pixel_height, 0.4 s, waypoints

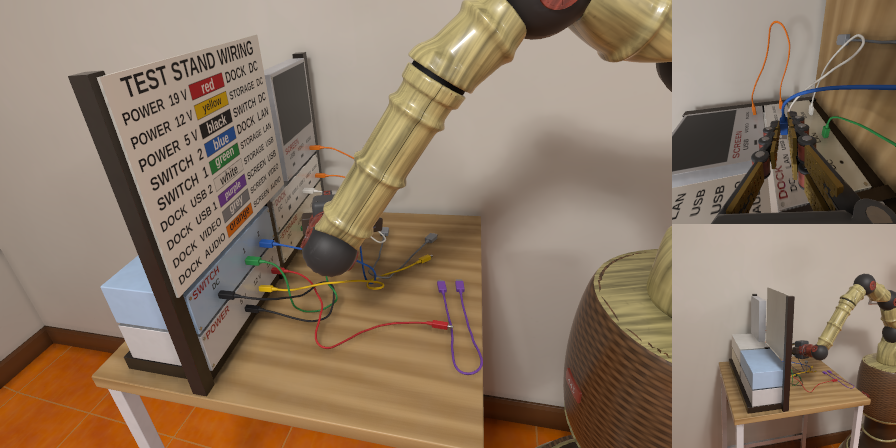R -58 385 805, -5 18 98, -3 98 -18, 11. Base. Camera 549, -5 48 88, 99 10 0

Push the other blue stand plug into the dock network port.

R314211136521480499489
